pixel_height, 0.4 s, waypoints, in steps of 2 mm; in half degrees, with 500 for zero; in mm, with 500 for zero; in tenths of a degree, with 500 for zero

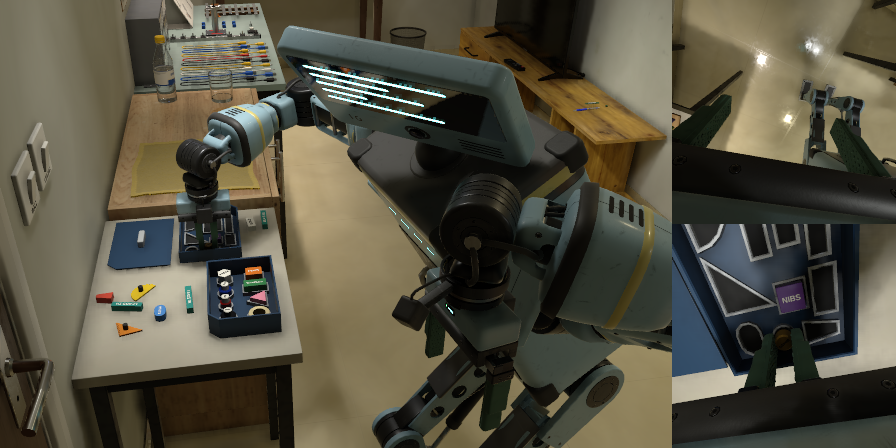R -282 829 1292, 0 100 0, 98 0 18, 17. L 140 545 569, 0 100 0, -37 0 93, 110. Base. Camera 1641, 0 52 86, 100 0 0

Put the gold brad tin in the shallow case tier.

R207245402499500500483 L460379548
